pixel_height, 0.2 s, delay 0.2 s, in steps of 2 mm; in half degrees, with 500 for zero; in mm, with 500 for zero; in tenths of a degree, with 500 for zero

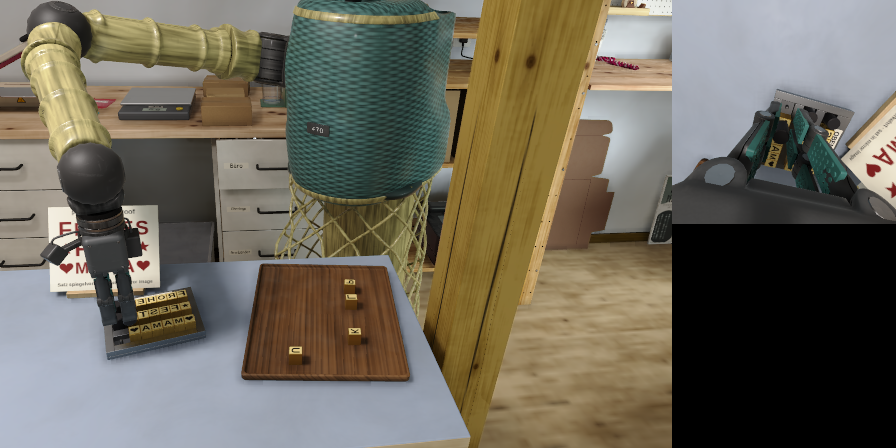R -326 533 691, 1 100 0, -38 0 92, 19. Base. Camera 1460, 2 47 88, 100 -4 0

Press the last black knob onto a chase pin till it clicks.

R106314457500498501481 B500500500
